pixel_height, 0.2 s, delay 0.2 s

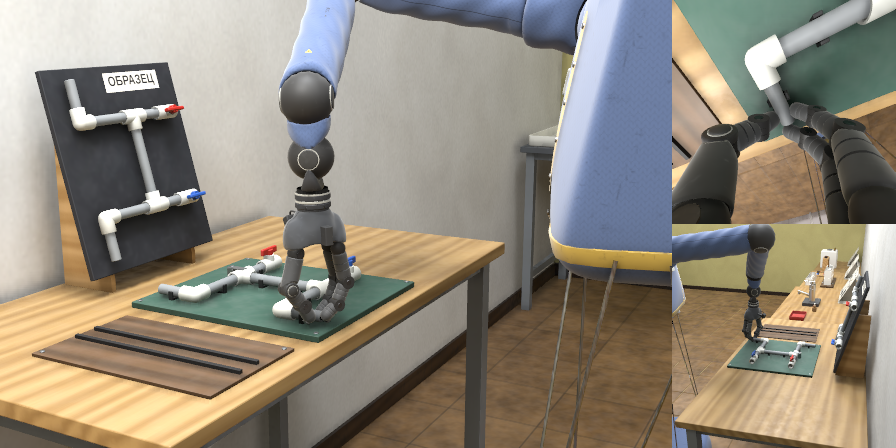R -38 480 1488, 2 100 -1, 85 -2 53, 7, tips 0 -17 177, 15 16 178, -15 9 175. Base. Camera 514, 0 22 98, 100 1 0

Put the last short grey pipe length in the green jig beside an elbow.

R316309033500500500504t500498500i500503500m500502500 B500500500
